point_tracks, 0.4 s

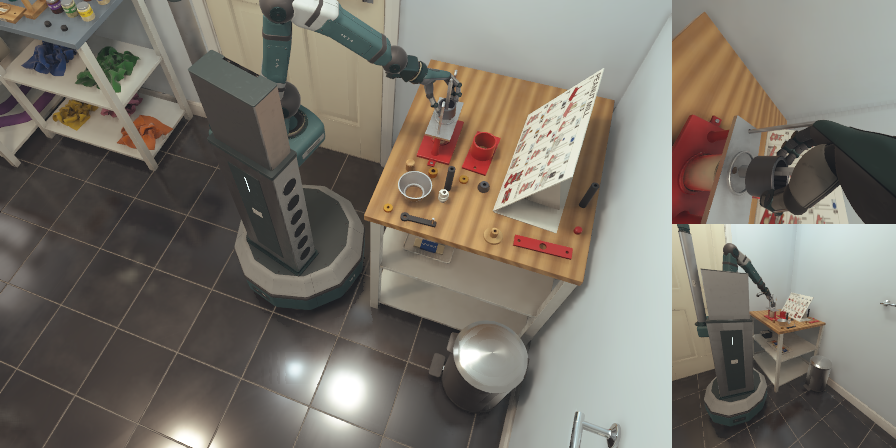R 337 -371 1579, 42 76 50, 83 -55 14, 47, tips 15 15 125, 23 76 125, 7 78 125. Base. Camera 2125, -6 -51 -86
0: (432.4, 66.1, 1.520)
1: (436.4, 107.4, 1.574)
2: (453.7, 96.2, 1.584)
3: (0.015, 0.015, 0.125)
4: (0.023, 0.076, 0.125)
5: (0.007, 0.078, 0.125)
base: (0.000, 0.000, 0.000)

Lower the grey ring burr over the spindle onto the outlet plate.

0: (431.7, 70.3, 1.534)
1: (437.6, 109.9, 1.590)
2: (451.0, 101.2, 1.597)
3: (0.015, 0.029, 0.123)
4: (0.023, 0.070, 0.124)
5: (0.007, 0.071, 0.123)
